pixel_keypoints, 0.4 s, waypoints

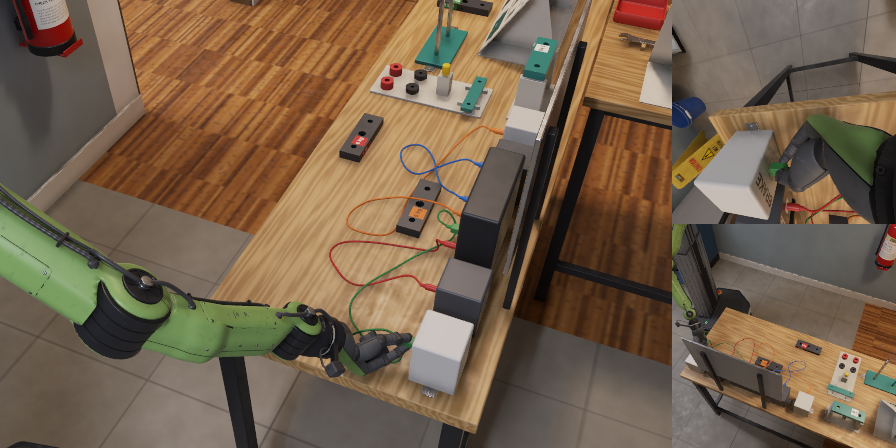R 112 196 1202, 92 -22 31, -8 68 72, 0, tips 13 38 124, 15 60 126, 7 44 63, -10 43 56. Base. Camera 1042, 0 -71 -71

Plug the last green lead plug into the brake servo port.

R501706500568669497566683501t499495500i499506500r500500500 B500500500
